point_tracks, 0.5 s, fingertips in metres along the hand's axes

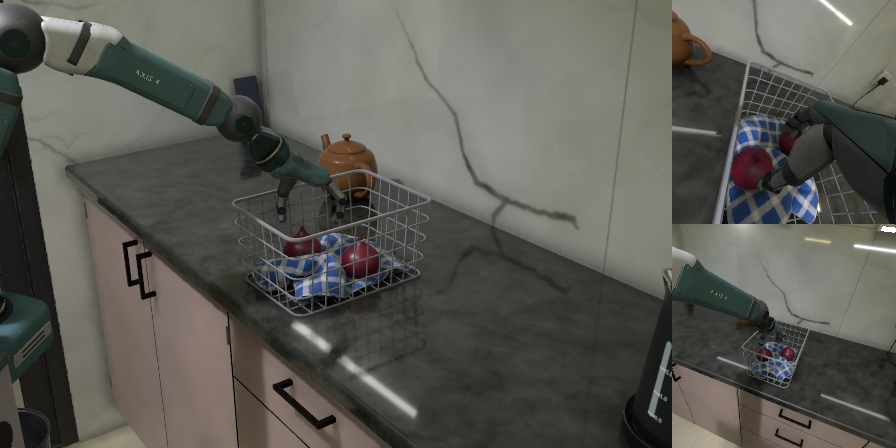R -49 -17 1472, -1 82 57, 99 -6 10, 77, tips 15 1 125, 21 93 126, 4 93 126. Camera 674, -2 -92 -39
0: (306.8, 156.0, 1.403)
1: (280.6, 215.1, 1.467)
2: (334.3, 212.1, 1.477)
3 thumb: (0.015, 0.001, 0.125)
4 index: (0.021, 0.093, 0.126)
5 middle: (0.004, 0.093, 0.126)

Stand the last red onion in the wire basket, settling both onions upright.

0: (336.7, 157.6, 1.369)
1: (320.3, 221.5, 1.436)
2: (374.3, 210.6, 1.437)
4 index: (0.021, 0.092, 0.126)
